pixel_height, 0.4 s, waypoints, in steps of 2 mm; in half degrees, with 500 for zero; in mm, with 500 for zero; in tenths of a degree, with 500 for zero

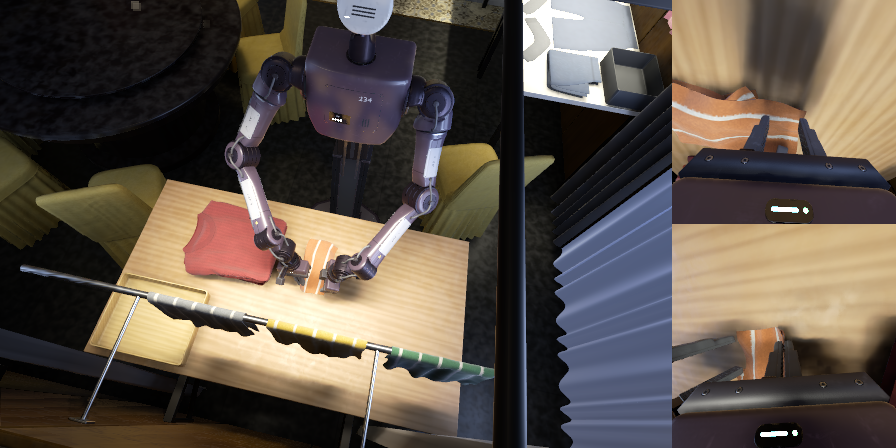R -72 1426 472, 24 94 -23, -94 29 19, 3. L 15 1416 463, -30 95 3, -12 0 -99, 41. Base. Camera 2265, 4 89 45, 100 -4 0

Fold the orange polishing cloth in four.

R300281419500500500503 L321287412500510500503 B500500500
